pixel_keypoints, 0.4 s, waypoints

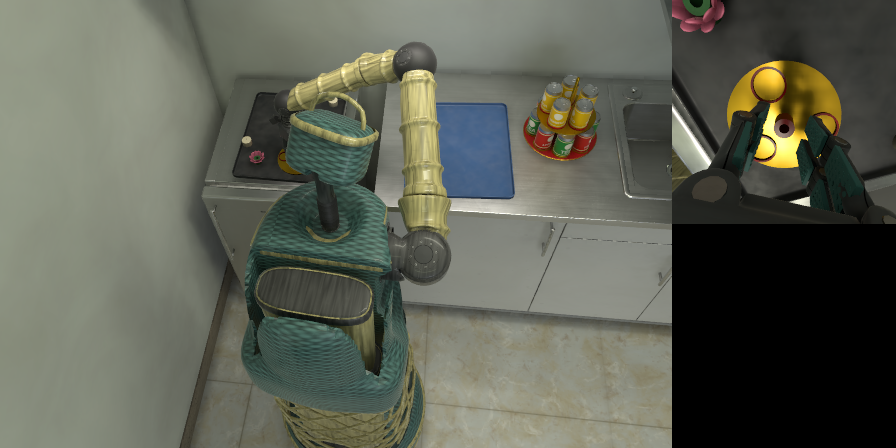R -137 -257 2116, 8 55 83, 71 -61 34, 44. Base. Camera 1602, -8 -55 -83

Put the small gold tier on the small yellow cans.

R456358506458396509463390502 B500500500
